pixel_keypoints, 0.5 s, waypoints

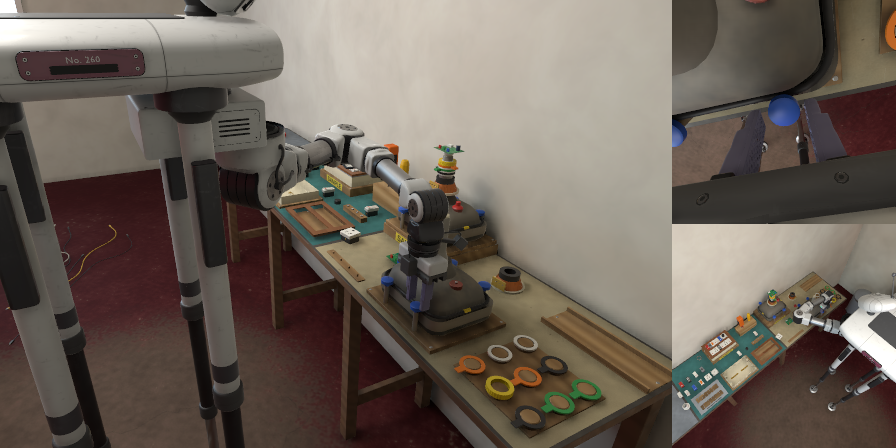R 180 166 1047, -2 91 42, 46 38 -80, 38. Base. Camera 1470, 2 -90 -43

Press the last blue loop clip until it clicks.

R585538500578606485583613514 B499500500
